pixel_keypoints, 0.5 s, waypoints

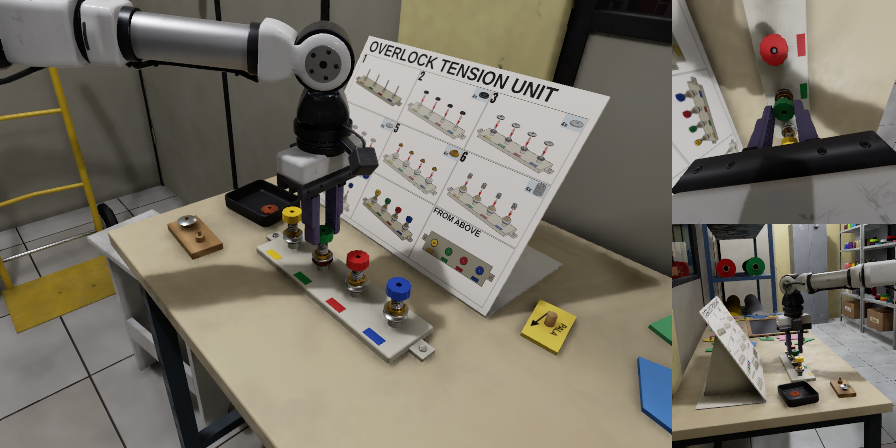R -18 7 620, -2 85 53, -70 37 -61, 28. Camera 417, 3 -84 -54

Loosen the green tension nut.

R486381499497491510472521486
